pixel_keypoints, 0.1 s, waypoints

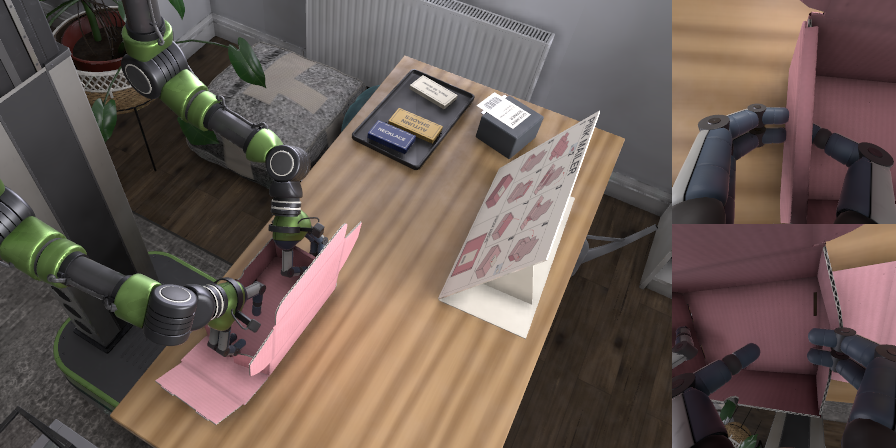R -167 199 1137, 24 50 83, -53 79 -32, 46, tips 0 -33 129, 12 31 130, -12 31 130. L -48 94 1268, 39 75 54, -56 66 -51, 4, tips 0 18 128, 12 -3 129, -12 -3 129. Base. Camera 1900, 3 -60 -80

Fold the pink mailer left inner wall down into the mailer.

R386617502423629503401677502t500500500i500500500m500501500 L454507506475573508479564505t500487493i500512492m500512492 B501499500
